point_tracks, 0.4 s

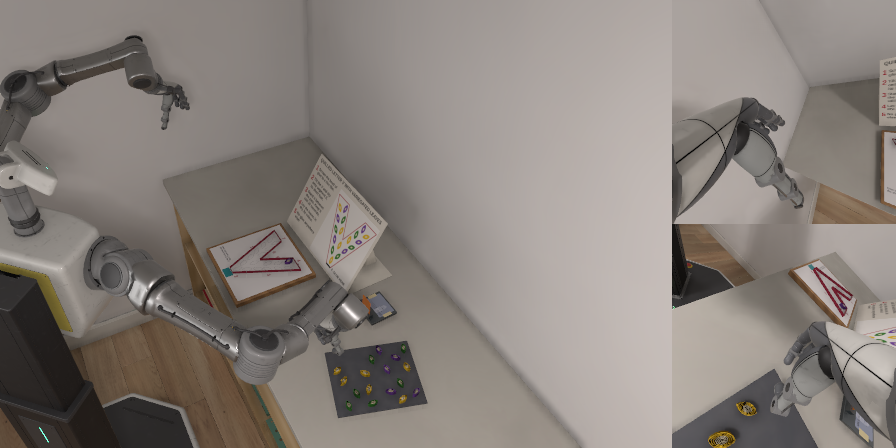R -19 369 1812, 10 81 57, -64 -39 66, 19, tips 16 26 122, 17 75 123, 7 47 80, -11 44 71. L -504 -340 1908, -1 73 68, -29 65 -71, 104, tips 9 10 133, 25 -112 135, 6 -113 135, -11 -113 131. Base. Camera 1547, 1 -73 -68
0: (324.0, 317.4, 1.744)
1: (332.7, 350.0, 1.799)
2: (324.4, 343.2, 1.825)
3: (0.016, 0.026, 0.122)
4: (0.017, 0.075, 0.123)
5: (0.007, 0.047, 0.080)
6: (-0.011, 0.044, 0.071)
10: (168.1, 80.6, 1.826)
11: (165.1, 125.2, 1.864)
12: (183.8, 104.7, 1.951)
13: (0.009, 0.010, 0.133)
14: (0.025, -0.112, 0.135)
15: (0.006, -0.113, 0.135)
16: (-0.011, -0.113, 0.131)
base: (0.000, 0.000, 0.000)

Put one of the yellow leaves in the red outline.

0: (330.4, 334.0, 1.709)
1: (340.4, 366.8, 1.763)
2: (331.3, 360.4, 1.788)
4: (0.018, 0.075, 0.123)
5: (0.007, 0.047, 0.079)
10: (168.2, 80.6, 1.827)
11: (165.1, 125.2, 1.864)
12: (183.9, 104.7, 1.952)
